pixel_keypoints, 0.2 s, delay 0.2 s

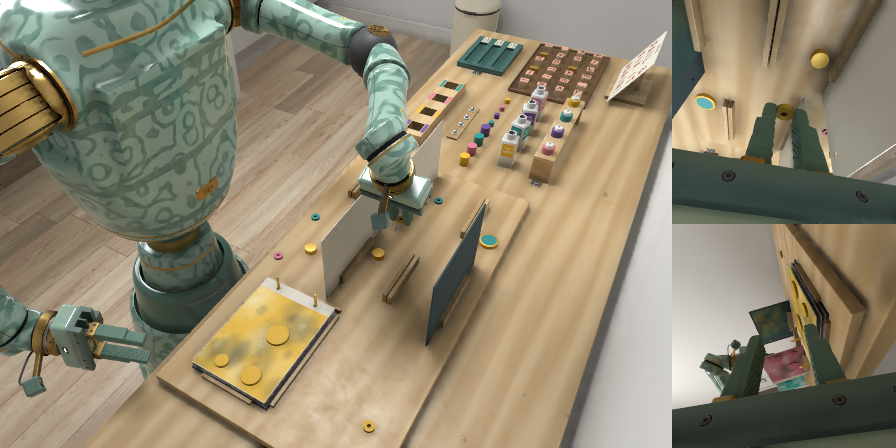R -307 194 868, 99 16 1, -12 70 71, 40. L 116 -15 989, 20 47 86, -86 -34 39, 17. Base. Camera 813, -3 -73 -69

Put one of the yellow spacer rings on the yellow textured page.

R229664500 L514419412520475421536484421 B500500500
